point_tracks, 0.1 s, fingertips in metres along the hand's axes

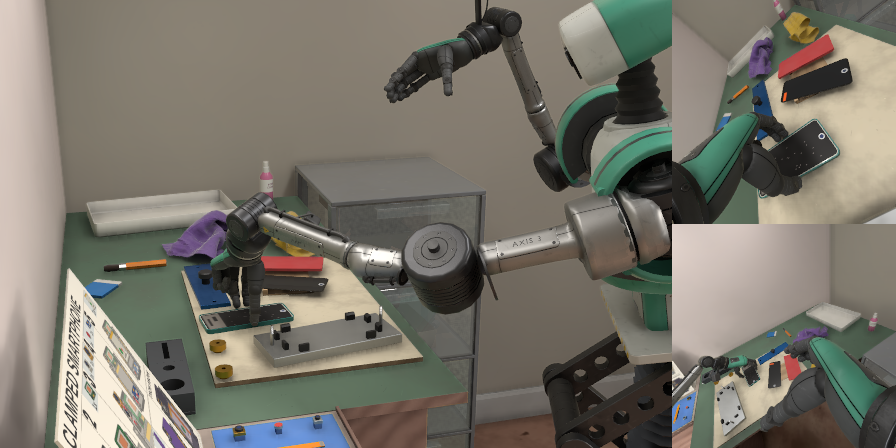R 153 -249 1600, -35 81 -48, -87 -10 48, 96, tips 15 -12 123, 21 106 124, 4 106 125, -13 107 122, -28 104 102. L -150 144 1473, 0 95 30, 36 28 -89, 65, tips 15 -7 124, 24 -87 126, 6 -87 125, -10 -40 66, -21 -39 59. Base. Camera 599, 0 -96 -29
0: (436.9, 42.7, 1.658)
1: (447.0, 89.3, 1.573)
2: (389.4, 87.7, 1.628)
3 thumb: (0.015, -0.012, 0.123)
4 index: (0.021, 0.106, 0.124)
5 middle: (0.004, 0.106, 0.125)
6 ring: (-0.013, 0.107, 0.122)
7 little: (-0.028, 0.104, 0.102)
10: (244.3, 240.5, 1.437)
11: (253.6, 316.6, 1.435)
12: (240.3, 298.4, 1.510)
13 thumb: (0.015, -0.007, 0.124)
14 index: (0.024, -0.087, 0.126)
15 middle: (0.006, -0.087, 0.125)
16 ring: (-0.010, -0.040, 0.066)
17 little: (-0.021, -0.039, 0.059)
base: (0.000, 0.000, 0.000)

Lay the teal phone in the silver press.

10: (244.5, 243.5, 1.439)
11: (253.8, 319.6, 1.437)
12: (240.5, 301.2, 1.513)
